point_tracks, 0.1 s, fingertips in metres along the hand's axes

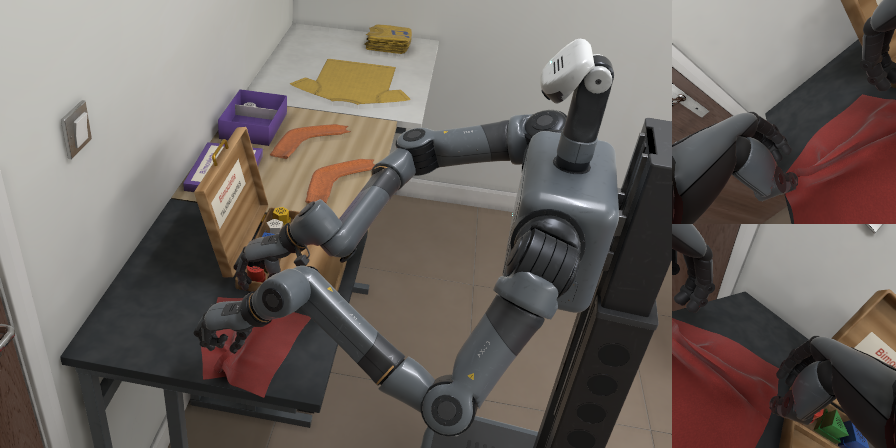R -174 131 1581, -17 80 57, -96 -26 9, 26, tips 17 26 123, 25 68 125, 6 68 125, -13 40 66. L -221 235 1431, -16 77 62, 96 27 -8, 26, tips 16 -26 123, 25 -68 124, 6 -68 124, -13 -40 66. Base. Camera 1102, 5 -81 -58
0: (261.2, 239.8, 1.512)
1: (265.3, 286.2, 1.579)
2: (245.2, 280.5, 1.583)
3 thumb: (0.017, 0.026, 0.123)
4 index: (0.025, 0.068, 0.125)
5 middle: (0.006, 0.068, 0.125)
6 ring: (-0.013, 0.040, 0.066)
10: (226.9, 299.4, 1.358)
11: (233.8, 345.7, 1.430)
12: (211.5, 339.2, 1.433)
13 thumb: (0.016, -0.026, 0.123)
14 index: (0.025, -0.068, 0.124)
15 middle: (0.006, -0.068, 0.124)
16 ring: (-0.013, -0.040, 0.066)
base: (0.000, 0.000, 0.000)

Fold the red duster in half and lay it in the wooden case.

0: (268.9, 242.2, 1.513)
1: (271.4, 288.0, 1.579)
2: (255.6, 283.7, 1.583)
3 thumb: (0.017, 0.031, 0.123)
4 index: (0.024, 0.062, 0.125)
5 middle: (0.006, 0.063, 0.125)
10: (234.1, 302.5, 1.357)
11: (239.7, 348.1, 1.429)
12: (221.3, 343.0, 1.433)
13 thumb: (0.016, -0.031, 0.123)
14 index: (0.025, -0.065, 0.124)
15 middle: (0.006, -0.064, 0.124)
